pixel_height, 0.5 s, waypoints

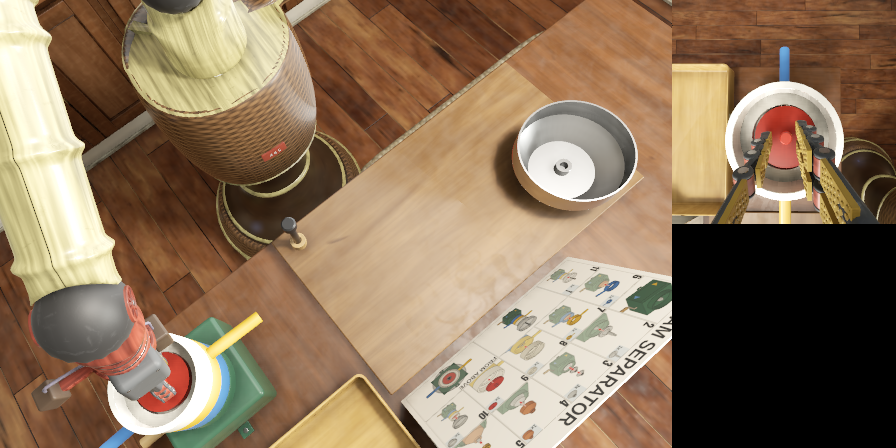R -321 676 24, -19 97 -16, -66 0 75, 30. Camera 939, -10 94 34, 99 11 0

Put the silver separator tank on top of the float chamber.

R175359305497488503500
